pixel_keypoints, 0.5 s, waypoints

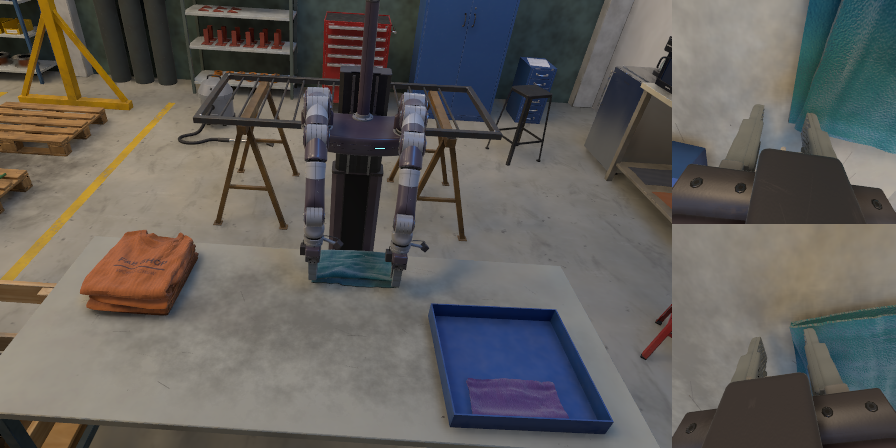R -82 173 1601, -4 88 47, 4 -47 88, 42. L 210 196 1599, -7 88 48, 4 -47 88, 42. Base. Camera 1952, 5 -81 -58

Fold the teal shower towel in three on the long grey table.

R477520499475571496477558497 L563530500557566500559583493 B499500500
